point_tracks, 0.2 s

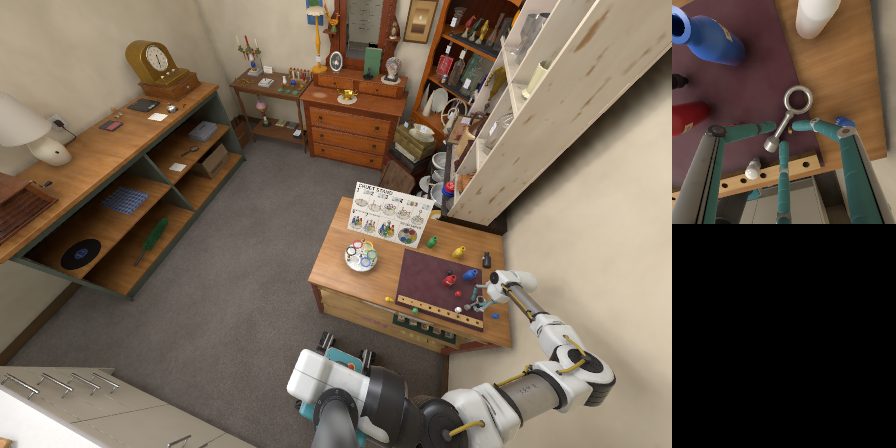R 686 387 1091, -6 57 82, 37 77 -51, 29, tips 0 -21 199, 18 11 199, -18 10 199. Base. Camera 1973, -1 -55 -84
0: (491.4, 294.8, 0.993)
1: (472.3, 297.7, 1.104)
2: (479.3, 307.3, 1.078)
3: (0.000, -0.021, 0.199)
4: (0.018, 0.011, 0.199)
5: (-0.018, 0.010, 0.199)
base: (0.000, 0.000, 0.000)

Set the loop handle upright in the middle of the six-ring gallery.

0: (489.3, 296.0, 1.005)
1: (470.7, 298.7, 1.116)
2: (477.6, 308.3, 1.090)
4: (0.019, 0.011, 0.199)
5: (-0.018, 0.011, 0.199)
